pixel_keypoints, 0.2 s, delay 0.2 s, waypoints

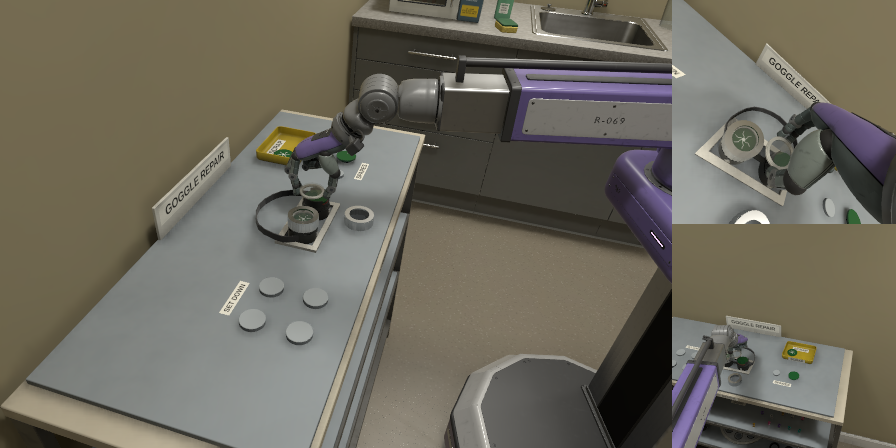R -49 -68 982, -5 80 60, -96 -21 20, 44, tips 15 16 122, 24 75 123, 6 76 123, -8 29 69, -17 31 61. Base. Camera 1467, 5 -80 -60

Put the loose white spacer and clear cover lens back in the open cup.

R481355524491439526468432522t501505499i499498500m500497499r500500499l501500500 B500500500
